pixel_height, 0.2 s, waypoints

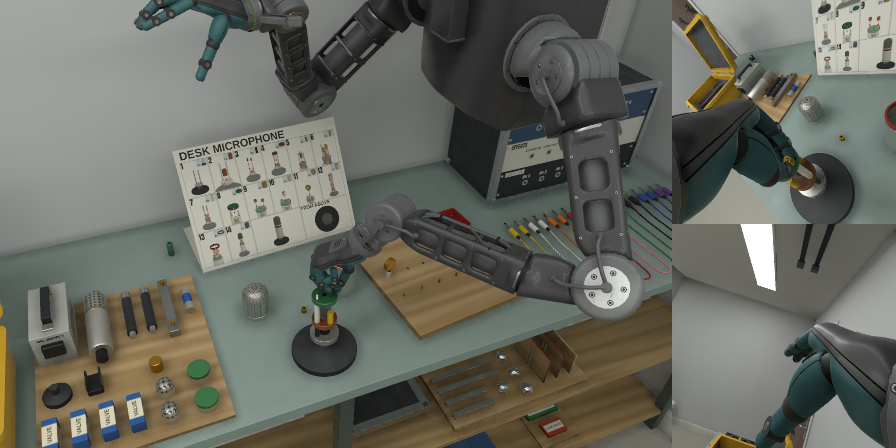R -251 380 926, -57 57 -59, -59 -79 -19, 96, tips 15 -12 123, 21 106 124, 4 106 125, -13 107 122. L 9 825 850, 1 100 0, 99 -1 -17, 2, tips 13 -38 124, 24 -57 126, 6 -54 125, -10 -42 56. Base. Camera 1009, 1 62 78, 100 -2 0

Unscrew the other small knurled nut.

R174049629500500500500t500500500 L332283185499400501498t503488496i498507498m500503499r500499500 B500500500
